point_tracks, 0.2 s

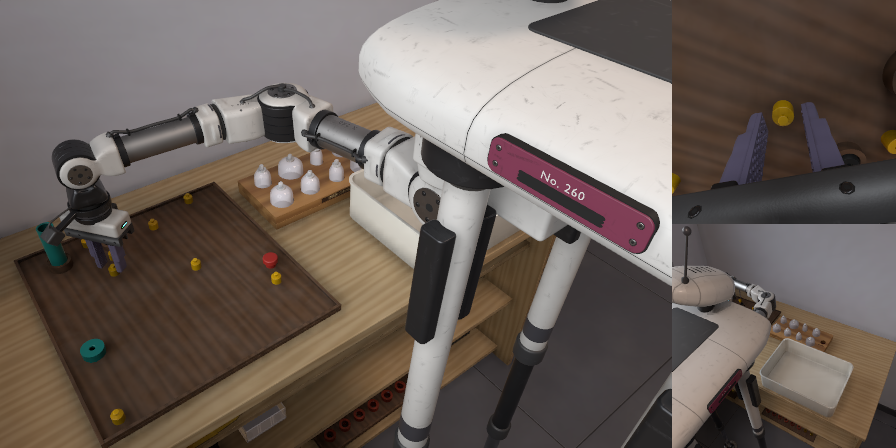R -427 73 1043, -1 76 65, -97 -18 19, 31. Base. Camera 1528, 1 -77 -64
0: (92.6, 212.5, 0.965)
1: (121.8, 264.0, 1.038)
2: (98.1, 258.8, 1.048)
base: (0.000, 0.000, 0.000)

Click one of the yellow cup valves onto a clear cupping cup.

0: (94.9, 217.8, 0.974)
1: (123.5, 268.8, 1.046)
2: (99.9, 263.7, 1.056)
